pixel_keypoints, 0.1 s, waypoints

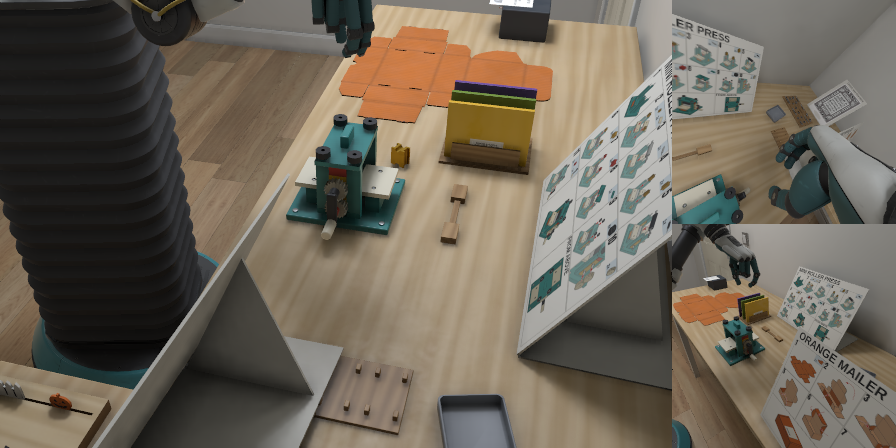R 16 -247 974, 1 80 61, 34 57 -75, 31, tips 15 24 124, 24 70 125, 6 69 125, -10 41 66, -21 39 60. Base. Camera 720, -1 -79 -61

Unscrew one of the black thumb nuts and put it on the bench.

R512117496505221495517240499t500500500m500500500r500500498l499500500
